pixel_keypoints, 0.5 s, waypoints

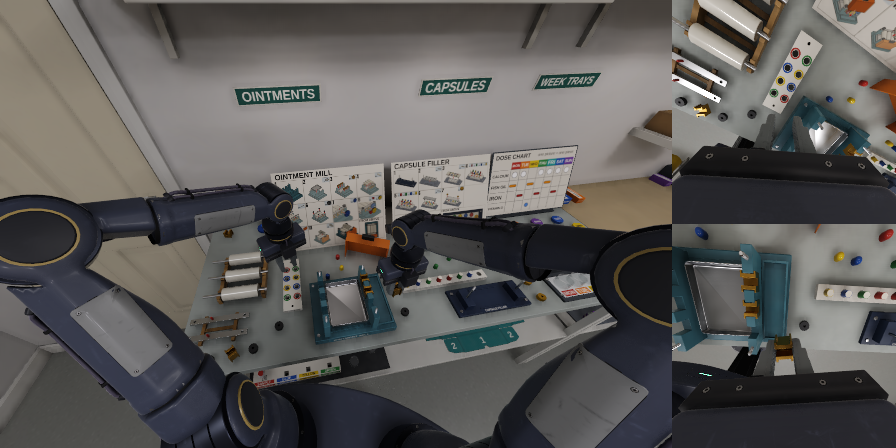R 160 173 623, 1 72 69, 95 -22 22, 23. L -136 113 649, 0 72 69, 82 -40 41, 24. Base. Camera 705, 0 -72 -69

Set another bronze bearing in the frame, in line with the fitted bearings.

R541569522533608525540606514 L444515500 B500500500
